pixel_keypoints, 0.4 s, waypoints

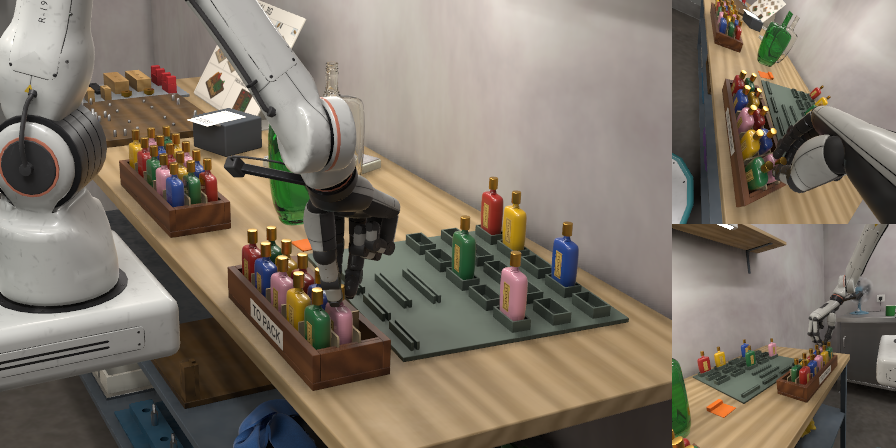R 3 87 1526, 1 93 36, 32 -34 88, 7, tips 21 53 177, 34 81 178, 9 81 177, -14 61 79, -32 60 72. Base. Camera 742, 0 -94 -35

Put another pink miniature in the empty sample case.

R500461498497593495505576501t500492500i500508500m500507500r500499502l500499502 B500500500
